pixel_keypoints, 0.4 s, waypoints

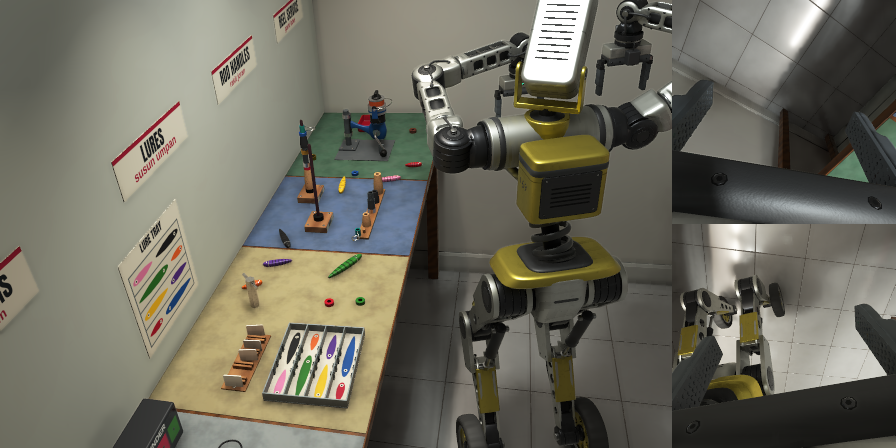R 772 -370 1746, 9 84 54, 99 -13 4, 110. L 538 -320 1899, 10 84 54, -99 14 -4, 110. Base. Camera 1033, -10 -84 -54

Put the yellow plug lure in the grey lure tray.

R787231501 L682279500 B527503614
